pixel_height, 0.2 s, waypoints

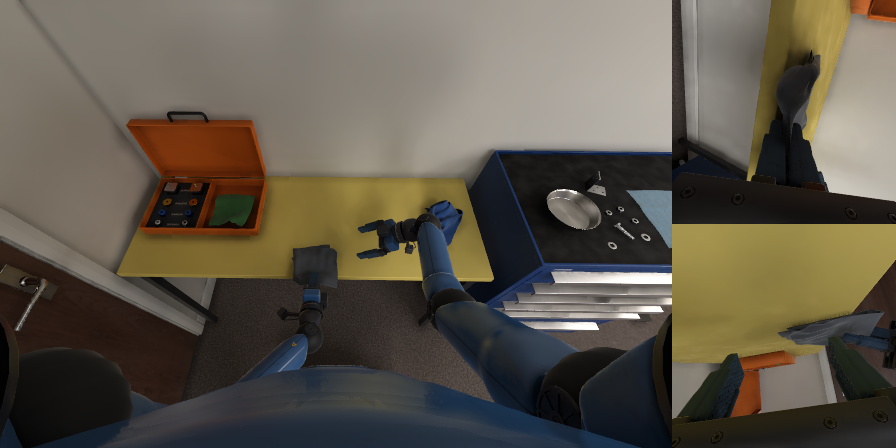R 89 827 455, -82 56 6, -8 0 -100, 90. L -71 869 345, 0 41 91, 0 -91 41, 7. Base. Head 0 57. Camera 887, 0 84 54, 100 0 0

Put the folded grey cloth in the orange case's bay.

R361241060500500500501 L313273032486500500493 B500500500
